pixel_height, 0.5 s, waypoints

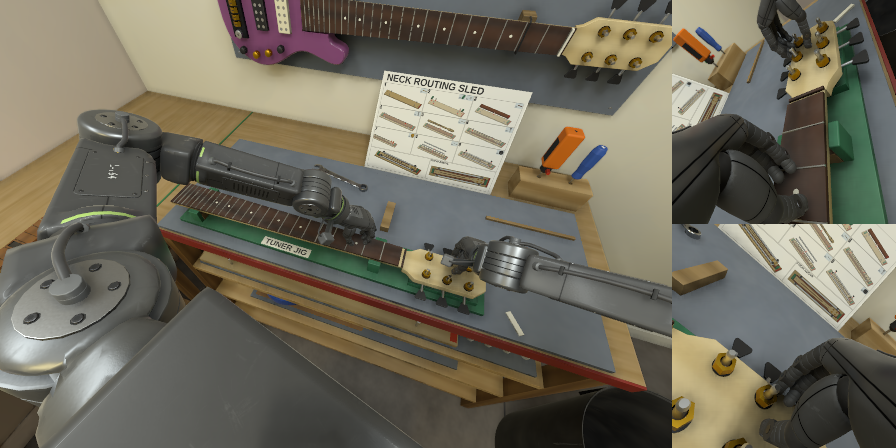R 277 543 304, -7 100 3, 33 0 94, 22, tips 13 23 104, 18 58 106, 3 56 105, -10 57 102, -23 58 92. L 54 535 363, 1 100 0, -97 1 -24, 20, tips 13 -24 104, 18 -56 106, 3 -56 105, -11 -56 102, -23 -58 92. Base. Head 33 52. Camera 617, 0 79 61, 100 0 0

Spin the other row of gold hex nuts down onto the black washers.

R480271072499500500498t499499500i499496499m500499500r500500500l500500500 L357242073500501501499t499499500i500499500m500500500r500500500l500500500 B500500500 E495498
